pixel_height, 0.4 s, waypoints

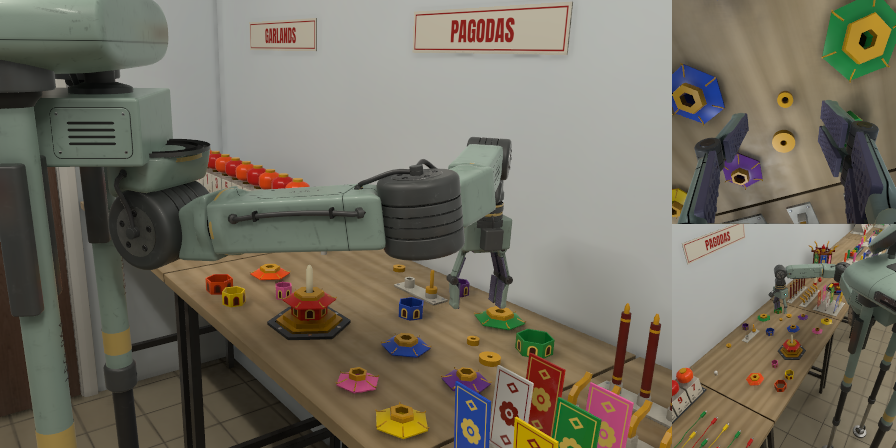R 250 417 1022, -1 100 -1, 97 1 23, 69. Base. Camera 507, 0 27 96, 100 -1 0

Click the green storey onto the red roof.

R536317063500514499500 B500500500
